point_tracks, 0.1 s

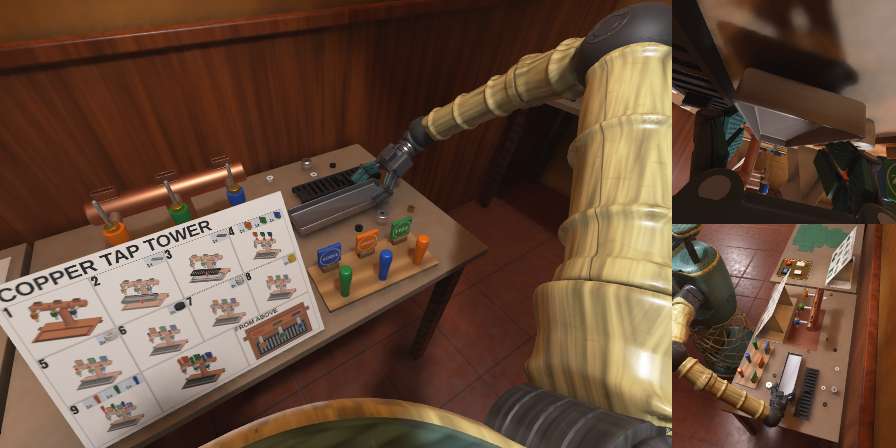R 90 -103 901, -70 70 11, 50 60 -62, 89. Base. Camera 1321, 0 -72 -69
0: (394.6, 159.0, 0.888)
1: (355.2, 179.0, 0.935)
2: (376.1, 198.5, 0.867)
base: (0.000, 0.000, 0.000)

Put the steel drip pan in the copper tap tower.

0: (391.8, 152.4, 0.862)
1: (352.6, 174.3, 0.904)
2: (371.3, 191.5, 0.845)
base: (0.000, 0.000, -0.001)
